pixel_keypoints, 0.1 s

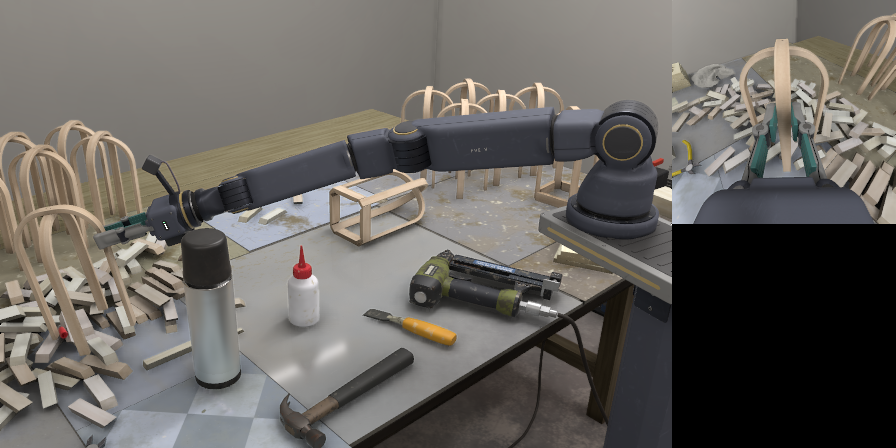R -382 20 1156, -95 30 5, -9 -43 90, 16. Camera 736, -1 -90 -44

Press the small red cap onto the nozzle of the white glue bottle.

R340481501271517507274509495
